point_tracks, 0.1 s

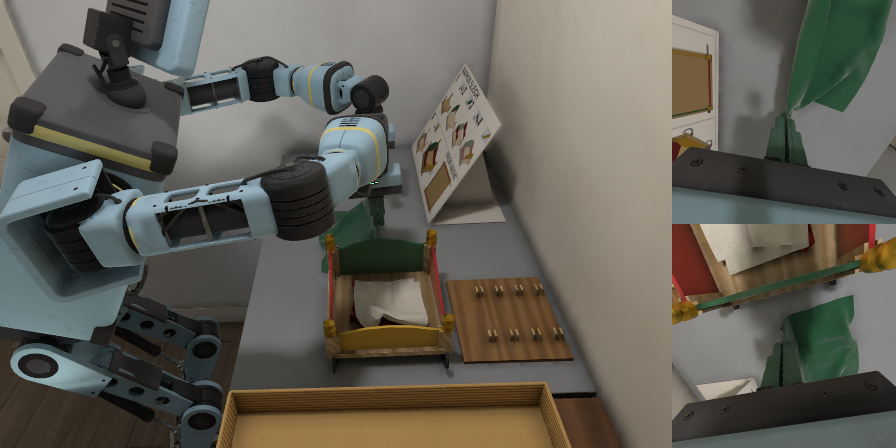R 92 -11 1114, 14 81 57, -99 11 10, 2. L 93 -133 1310, 7 81 58, -100 5 6, 2. Base. Camera 1527, -7 -81 -58
0: (371.7, 170.2, 1.046)
1: (382.5, 217.6, 1.113)
2: (372.5, 218.7, 1.115)
10: (370.0, 127.5, 1.241)
11: (367.3, 171.0, 1.311)
12: (375.8, 170.5, 1.310)
base: (0.000, 0.000, 0.000)

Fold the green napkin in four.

0: (362.3, 170.9, 1.047)
1: (375.1, 217.9, 1.113)
2: (366.0, 219.2, 1.116)
10: (365.1, 128.5, 1.242)
11: (362.3, 171.8, 1.312)
12: (370.5, 171.5, 1.311)
